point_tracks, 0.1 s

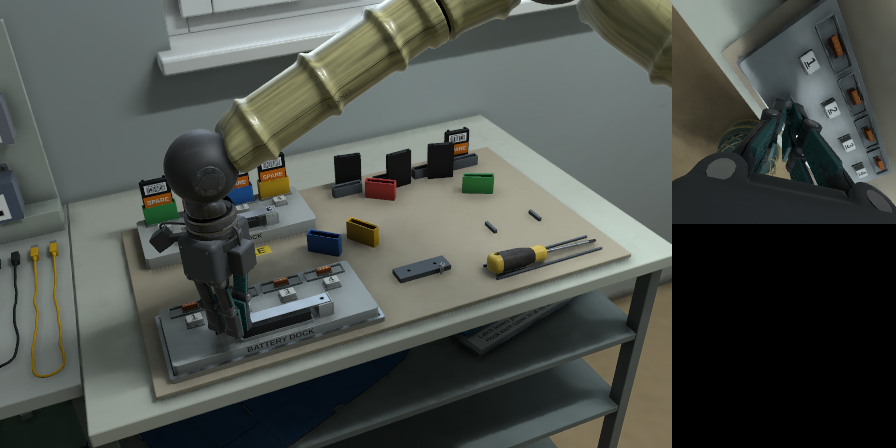R -144 128 915, 5 84 54, 45 -50 74, 8. Base. Camera 667, -5 -84 -54
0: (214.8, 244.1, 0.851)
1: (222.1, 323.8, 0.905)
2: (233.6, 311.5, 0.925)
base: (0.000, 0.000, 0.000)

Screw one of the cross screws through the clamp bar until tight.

0: (214.3, 244.7, 0.850)
1: (222.6, 322.5, 0.907)
2: (232.2, 314.0, 0.921)
